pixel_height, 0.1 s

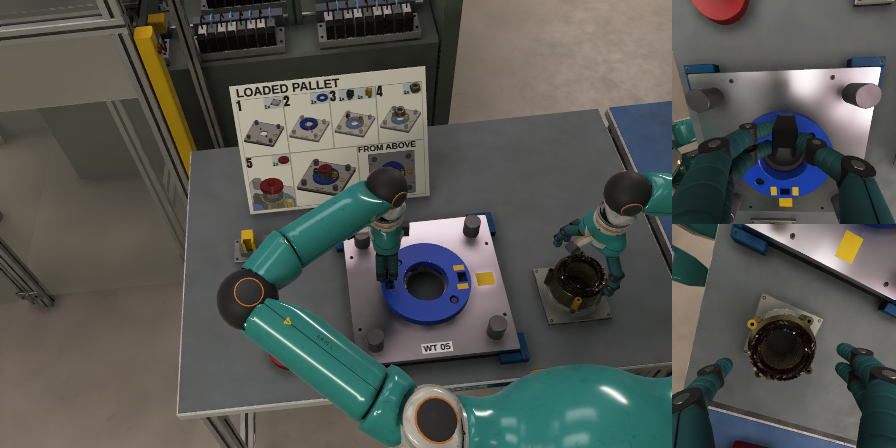R 415 1108 642, -3 100 3, -50 -4 86, 114, tips 0 -66 146, 12 65 147, -12 65 146. L 32 1109 656, 0 100 -4, 0 4 100, 20, tips 0 19 145, 12 -18 146, -12 -17 146. Base. Camera 1233, -5 83 56, 100 6 0

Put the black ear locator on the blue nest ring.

R585263126t500500499i500500500m500500500 L391265125500491499485t500474488i500520492m500520492
